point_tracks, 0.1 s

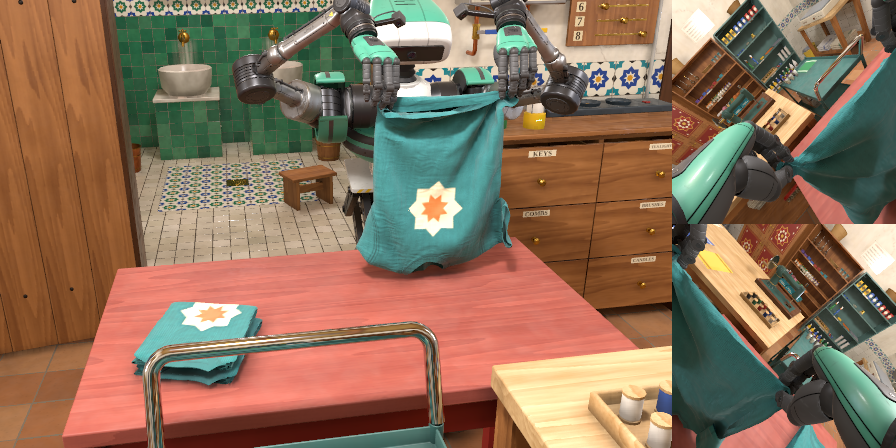R 97 -242 1312, 3 98 20, 42 17 -89, 0, tips 15 47 121, 21 57 126, 4 56 124, -13 52 122, -28 54 109. L 345 -269 1340, 3 98 21, 12 -21 97, 0, tips 17 -47 121, 23 -60 126, 4 -55 124, -12 -52 122, -27 -54 109. Base. Camera 644, -1 -93 -36
0: (382.4, 39.1, 1.288)
1: (381.2, 101.5, 1.321)
2: (386.1, 101.5, 1.303)
3: (0.015, 0.047, 0.121)
4: (0.021, 0.057, 0.126)
5: (0.004, 0.056, 0.124)
6: (-0.013, 0.052, 0.122)
7: (-0.028, 0.054, 0.109)
10: (506.0, 29.5, 1.315)
11: (504.0, 90.8, 1.350)
12: (505.3, 90.9, 1.331)
13: (0.017, -0.047, 0.121)
14: (0.023, -0.060, 0.126)
15: (0.004, -0.055, 0.124)
16: (-0.012, -0.052, 0.122)
17: (-0.027, -0.054, 0.109)
base: (0.000, 0.000, 0.000)

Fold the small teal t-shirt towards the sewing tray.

0: (380.8, 24.7, 1.292)
1: (379.7, 87.3, 1.324)
2: (384.5, 87.0, 1.306)
3: (0.019, 0.067, 0.110)
4: (0.020, 0.040, 0.118)
5: (0.005, 0.049, 0.121)
10: (504.5, 17.9, 1.319)
11: (503.0, 79.3, 1.351)
12: (504.2, 79.1, 1.332)
13: (0.019, -0.067, 0.110)
14: (0.020, -0.041, 0.118)
15: (0.005, -0.049, 0.121)
16: (-0.012, -0.051, 0.122)
